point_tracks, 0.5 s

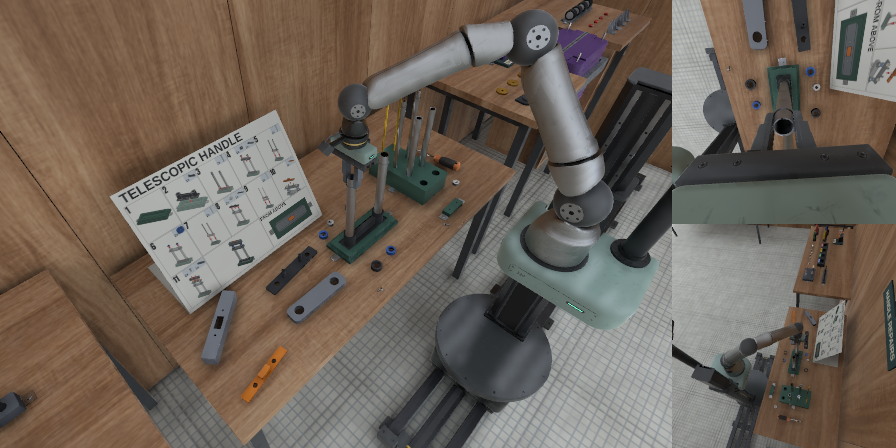R 41 -112 1027, 0 67 74, -72 -51 46, 24. Base. Camera 1633, 0 -67 -74
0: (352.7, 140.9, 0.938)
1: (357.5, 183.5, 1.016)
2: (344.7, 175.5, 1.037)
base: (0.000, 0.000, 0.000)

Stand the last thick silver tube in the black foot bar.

0: (352.5, 141.3, 0.939)
1: (359.5, 185.2, 1.014)
2: (342.4, 174.6, 1.041)
